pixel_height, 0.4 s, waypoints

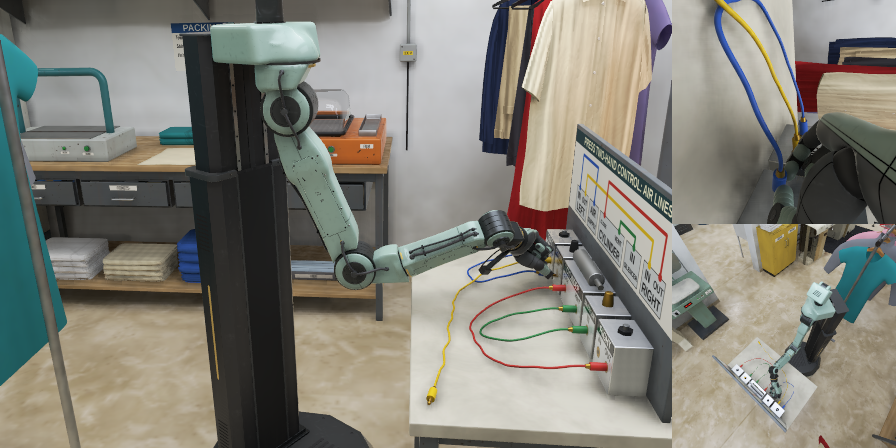R 537 662 1453, 76 64 -8, 11 0 99, 0, tips 23 44 128, 24 72 130, 8 54 75, -14 52 67. Base. Camera 707, -1 34 94, 100 2 0

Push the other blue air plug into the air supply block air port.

R553272044500501500500t502519489i503483490m500500501r500500500 B500500500
